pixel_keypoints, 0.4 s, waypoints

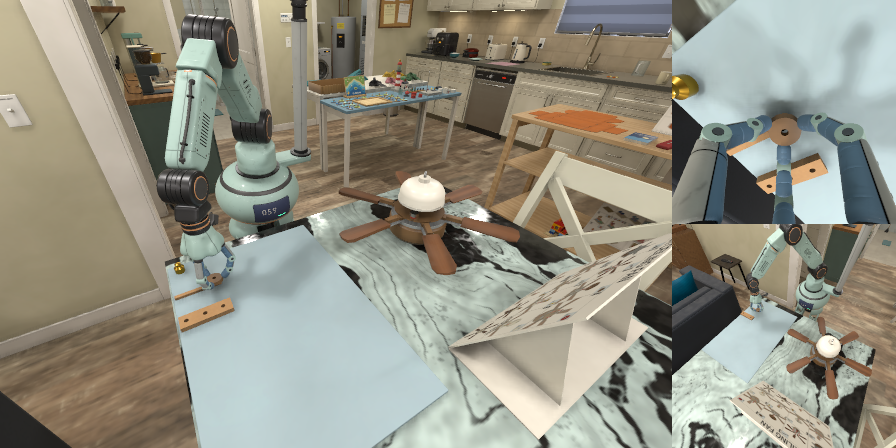R -309 133 756, 1 83 56, 87 27 -41, 34, tips 0 -25 146, 22 13 146, -21 12 146. Base. Camera 574, 0 -82 -57

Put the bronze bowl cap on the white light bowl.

R366522502373575498383583506t500504498i495497498m506497498 B500500500
